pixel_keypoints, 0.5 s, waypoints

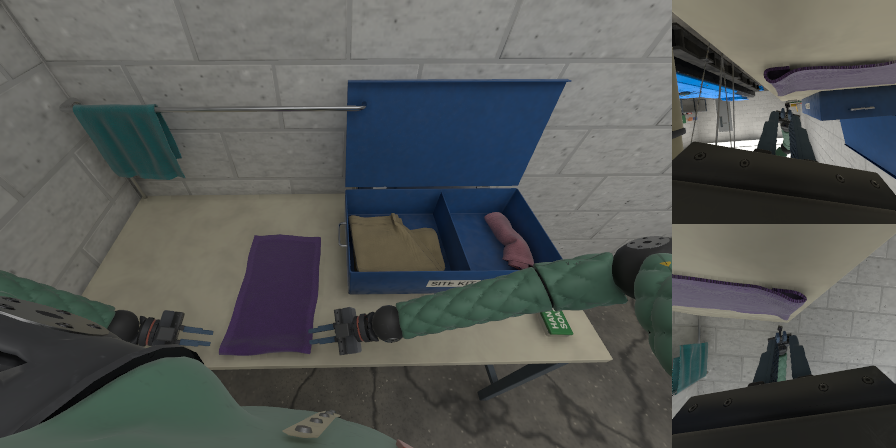R -59 303 768, -93 26 27, 13 90 -40, 16. L -347 307 765, 93 23 30, 10 -91 40, 16. Base. Head 20 49. Camera 859, 0 -65 -76

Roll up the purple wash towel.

R513656498474661511470673485 L327661498377664511375676485 B500500500
